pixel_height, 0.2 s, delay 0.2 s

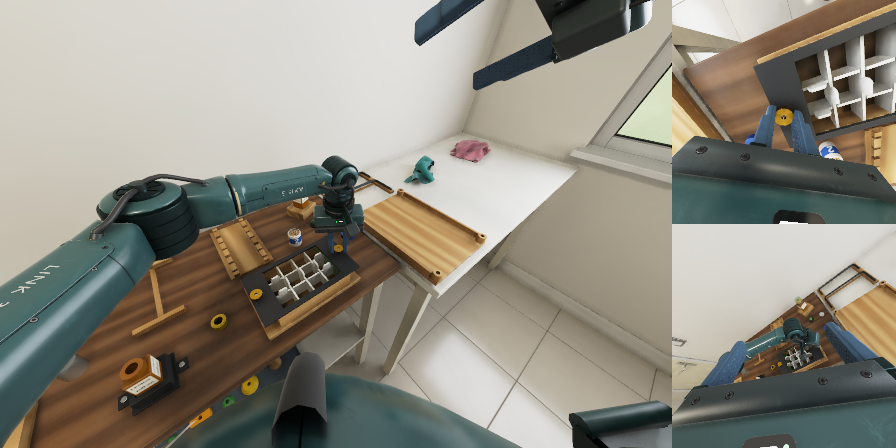R 136 21 306, -57 52 64, 82 40 41, 110. L 6 426 399, 0 100 -1, -100 0 -7, 23. Base. Camera 500, 0 66 75, 100 0 0

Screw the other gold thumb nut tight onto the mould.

R459054479 L337246075501502500515
